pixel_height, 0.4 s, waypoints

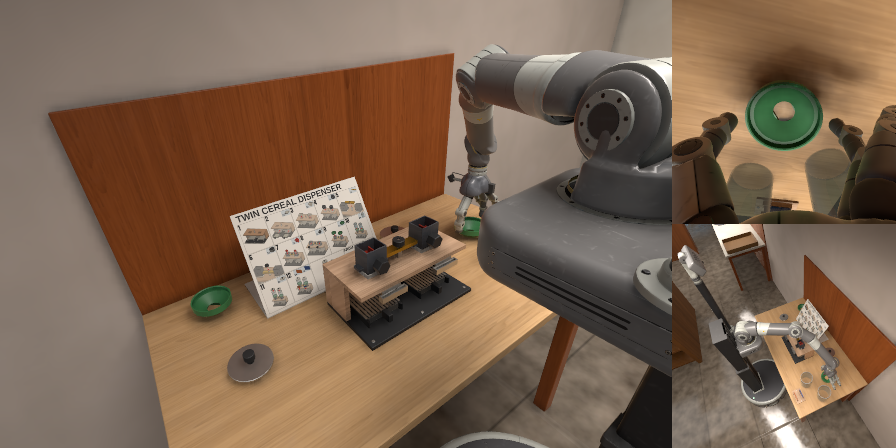R 436 618 1093, 0 100 0, 76 0 65, 127, tips 0 -76 176, 30 123 158, 0 74 178, -30 124 157. Base. Camera 678, -4 48 88, 100 8 0

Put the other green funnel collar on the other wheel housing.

R470223042500500500501t500500500i500501499m500500500r500500500 B500500500
